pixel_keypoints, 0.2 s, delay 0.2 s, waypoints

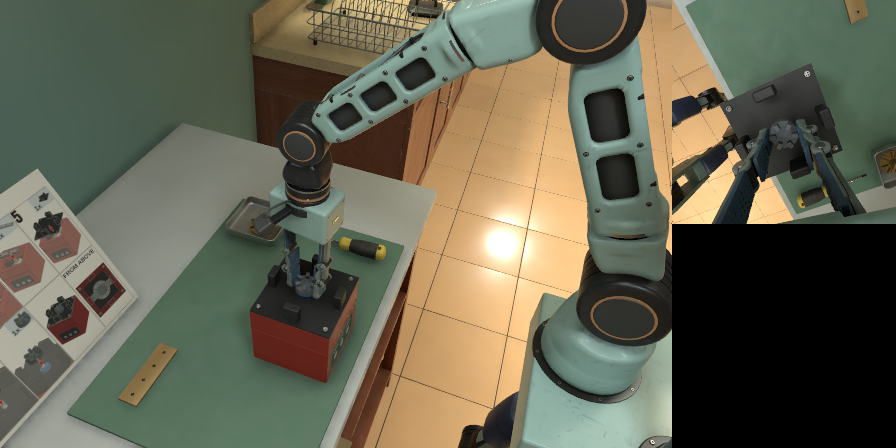R -49 90 911, -5 74 67, -87 -36 34, 36. Base. Camera 855, 5 -74 -67

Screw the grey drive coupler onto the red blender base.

R470499500475583507464577493 B500500500
